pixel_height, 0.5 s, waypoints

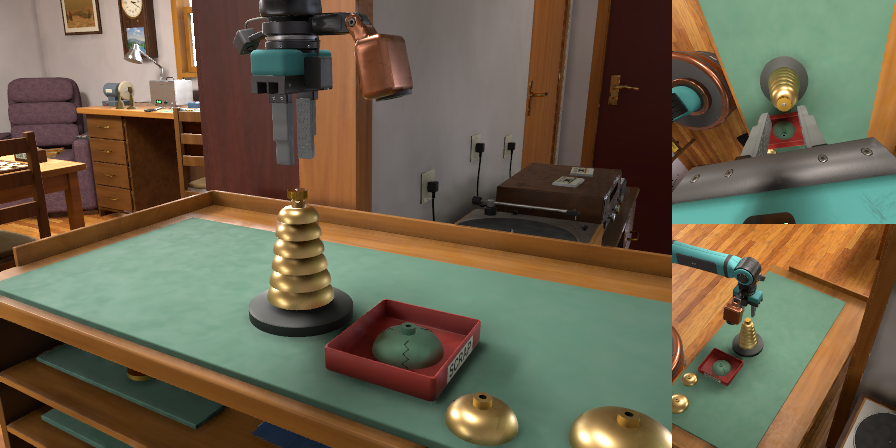R -51 113 701, 0 100 0, 47 0 88, 38. Camera 341, 0 28 96, 100 1 0

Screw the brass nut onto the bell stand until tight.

R294121265500500500500
